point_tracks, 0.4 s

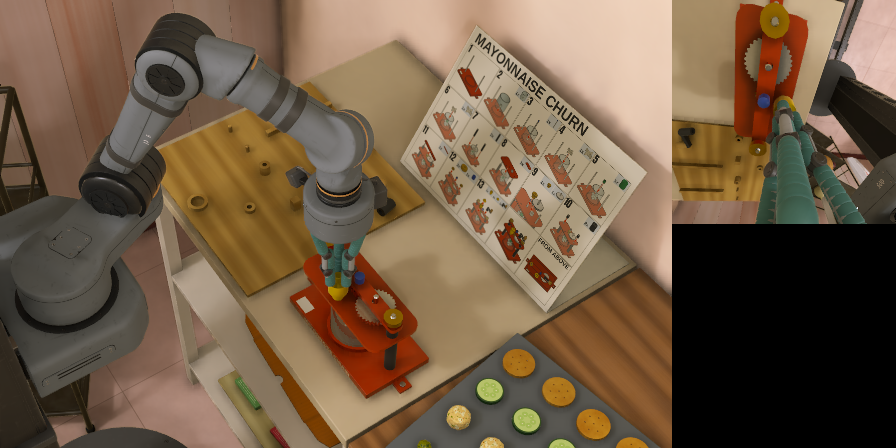R 4 79 1596, 0 64 77, -5 77 -64, 12. Base. Camera 2265, 0 -64 -77
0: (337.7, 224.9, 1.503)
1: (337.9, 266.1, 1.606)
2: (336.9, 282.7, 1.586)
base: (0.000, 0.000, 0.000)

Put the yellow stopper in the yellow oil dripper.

0: (337.6, 226.2, 1.506)
1: (337.8, 268.7, 1.607)
2: (336.9, 282.4, 1.590)
